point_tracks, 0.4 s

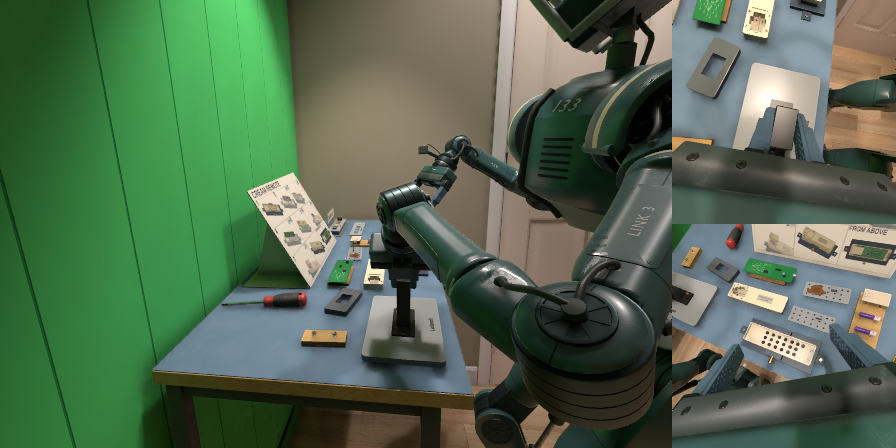R 241 -61 1055, -59 81 -7, -39 -21 90, 110. L 130 109 689, 15 65 75, 98 1 -21, 25. Base. Camera 381, -4 -97 -25
0: (440.1, 169.8, 1.063)
1: (430.9, 205.9, 0.997)
2: (404.5, 199.0, 1.113)
10: (401.9, 241.9, 0.600)
11: (414.8, 280.4, 0.685)
12: (391.1, 279.4, 0.694)
base: (0.000, 0.000, 0.000)

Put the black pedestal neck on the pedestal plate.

0: (440.0, 169.8, 1.063)
1: (430.8, 205.9, 0.997)
2: (404.4, 199.0, 1.114)
10: (401.4, 243.4, 0.601)
11: (421.7, 282.0, 0.683)
12: (384.3, 280.6, 0.698)
